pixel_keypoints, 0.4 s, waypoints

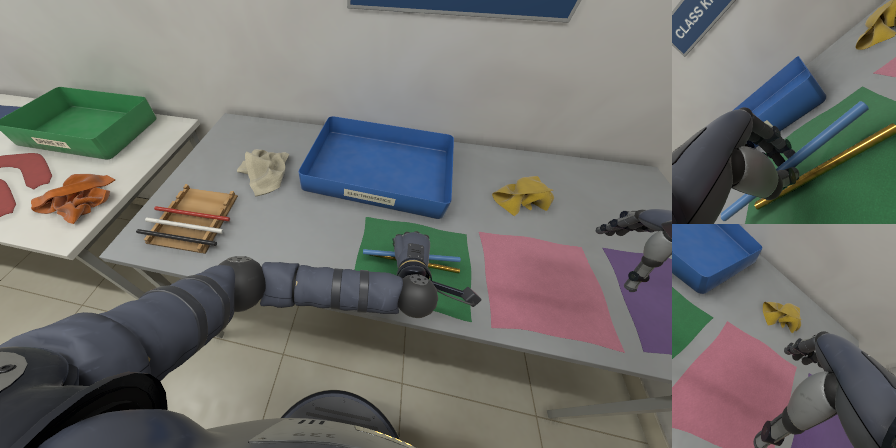R 505 56 485, 0 62 79, 22 -77 60, 96, tips 15 -12 123, 21 106 124, 4 106 125, -13 107 122, -28 104 102. L 193 76 683, 9 24 97, -21 95 -22, 8, tips 16 -33 125, 22 -56 126, 4 -55 125, -13 -52 122, -28 -52 109. Base. Head 10 52. Camera 649, 0 -61 -79

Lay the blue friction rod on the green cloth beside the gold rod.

R846480500 L593541516581557515582545512t497482494i499511496m500503499r500504499l501499500 B500500500 E500500
